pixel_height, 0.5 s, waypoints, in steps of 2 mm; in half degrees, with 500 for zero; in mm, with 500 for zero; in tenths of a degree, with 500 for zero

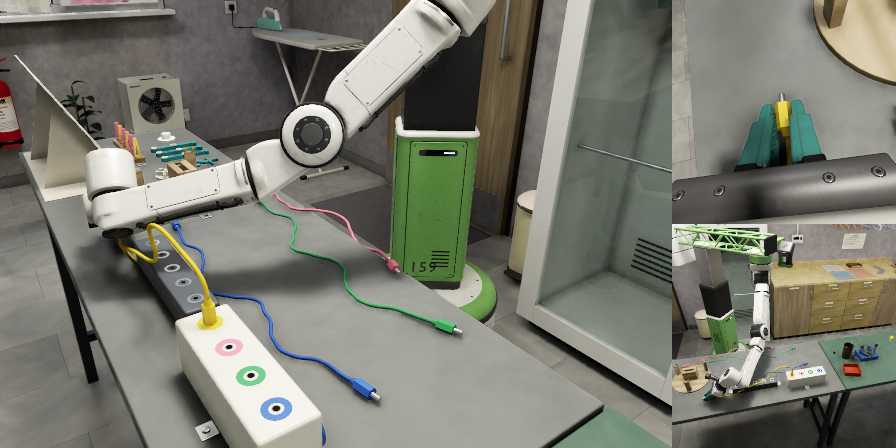R -433 462 960, -32 70 63, 89 0 46, 17. Base. Camera 1300, 0 43 90, 100 0 0

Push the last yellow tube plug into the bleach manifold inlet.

R115225419499500500484 B500500500
